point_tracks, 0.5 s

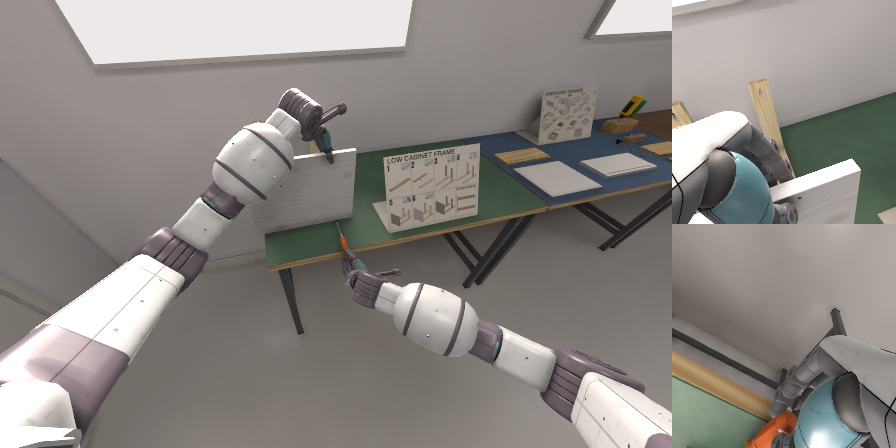R 45 117 890, -26 -65 71, -8 75 66, 12, tips 18 40 152, 34 73 154, 8 72 154. L -22 -229 819, 34 58 74, 26 70 -67, 12, tips 22 -46 151, 33 -78 154, 9 -78 154. Base. Head 2 46. Camera 1536, 0 -70 -72
0: (357.8, 281.2, 0.804)
1: (347.6, 251.7, 0.879)
2: (346.7, 257.4, 0.900)
3: (0.018, 0.040, 0.152)
4: (0.034, 0.073, 0.154)
5: (0.008, 0.072, 0.154)
10: (314.4, 124.6, 0.730)
11: (329.7, 158.2, 0.808)
12: (327.4, 153.4, 0.829)
13: (0.022, -0.046, 0.151)
14: (0.033, -0.078, 0.154)
15: (0.009, -0.078, 0.154)
base: (0.000, 0.000, 0.000)
head: (0.036, 0.802)

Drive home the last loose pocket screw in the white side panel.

0: (358.5, 280.3, 0.810)
1: (349.2, 252.1, 0.891)
2: (345.0, 255.1, 0.896)
3: (0.026, 0.068, 0.142)
4: (0.031, 0.059, 0.149)
5: (0.008, 0.061, 0.149)
10: (314.6, 126.8, 0.735)
11: (329.3, 159.2, 0.817)
12: (327.8, 156.2, 0.830)
13: (0.023, -0.067, 0.144)
14: (0.031, -0.062, 0.149)
15: (0.008, -0.065, 0.148)
